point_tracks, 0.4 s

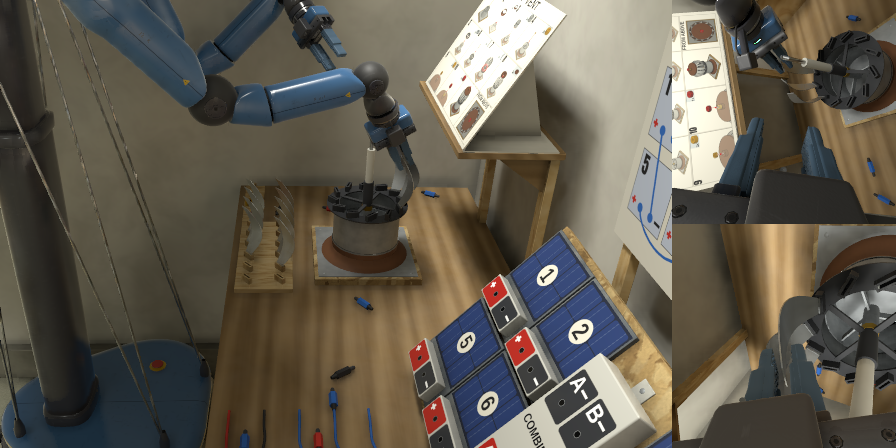R 151 -141 1522, 36 67 65, -89 46 3, 15. L -4 -388 1600, 53 82 -22, -53 52 67, 38. Base. Camera 893, 4 -87 -49
0: (385.5, 118.3, 1.444)
1: (409.5, 156.0, 1.522)
2: (395.5, 163.3, 1.523)
10: (306.6, 19.3, 1.626)
11: (326.8, 66.2, 1.620)
12: (339.8, 49.4, 1.581)
base: (0.000, 0.000, 0.000)

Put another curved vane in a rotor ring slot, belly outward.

0: (379.6, 108.3, 1.422)
1: (404.1, 147.0, 1.500)
2: (389.9, 154.4, 1.501)
10: (306.5, 19.2, 1.626)
11: (326.7, 66.1, 1.619)
12: (339.7, 49.3, 1.581)
